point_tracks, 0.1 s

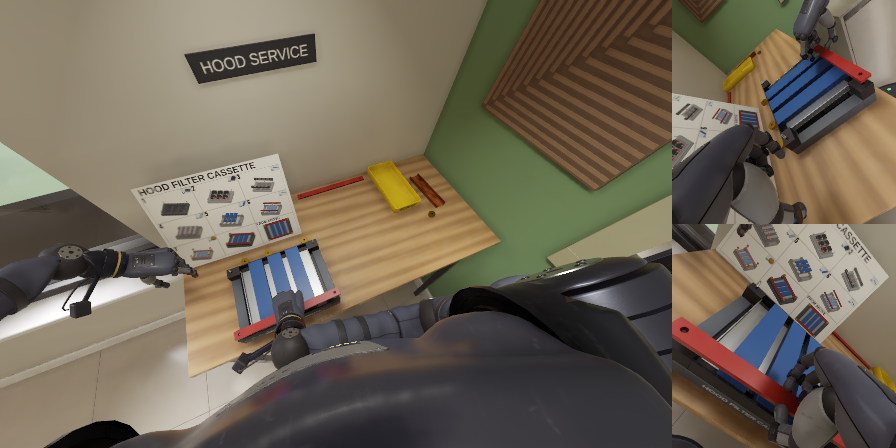R -130 249 628, 4 49 87, -40 -79 46, 9, tips 18 30 107, 18 62 108, 6 45 62, -10 43 56, -22 42 51. L -433 155 622, 0 53 85, -93 32 -20, 40, tips 15 -9 124, 15 -84 126, 6 -44 74, -10 -40 66, -21 -39 60. Base. Head -18 58. Camera 747, 0 -53 -85
0: (277.4, 304.6, 0.523)
1: (290.4, 316.8, 0.621)
2: (287.2, 306.7, 0.635)
3: (0.018, 0.030, 0.107)
4: (0.018, 0.062, 0.108)
5: (0.006, 0.045, 0.062)
6: (-0.010, 0.043, 0.056)
7: (-0.022, 0.042, 0.051)
10: (148.6, 262.3, 0.520)
11: (167.6, 282.7, 0.616)
12: (190.5, 274.7, 0.628)
13: (0.015, -0.009, 0.124)
14: (0.015, -0.084, 0.126)
15: (0.006, -0.044, 0.074)
16: (-0.010, -0.040, 0.066)
17: (-0.021, -0.039, 0.060)
base: (0.000, 0.000, 0.000)
head: (-0.315, 1.013)

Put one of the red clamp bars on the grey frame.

0: (277.0, 304.7, 0.524)
1: (289.5, 315.3, 0.624)
2: (287.3, 308.3, 0.633)
3: (0.018, 0.032, 0.105)
4: (0.019, 0.056, 0.106)
5: (0.006, 0.044, 0.063)
7: (-0.021, 0.042, 0.051)
10: (148.6, 262.3, 0.520)
11: (167.7, 282.7, 0.616)
12: (190.4, 274.7, 0.628)
15: (0.006, -0.044, 0.073)
head: (-0.318, 1.011)
